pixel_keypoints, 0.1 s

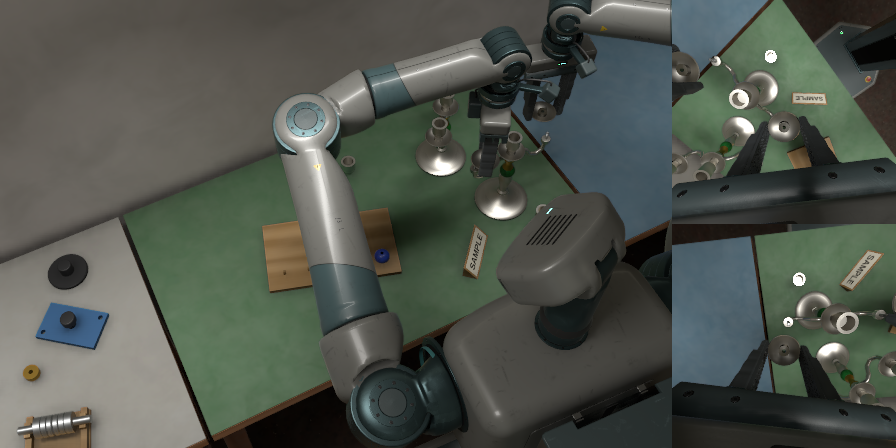R 406 -225 1561, 4 54 84, -98 19 -8, 51. L 278 -123 1476, 5 56 83, -12 83 -55, 51. Base. Camera 1388, -5 -55 -83

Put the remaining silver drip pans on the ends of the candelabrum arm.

R719267490722327490692336490 L662326514656409515652372511 B500500500
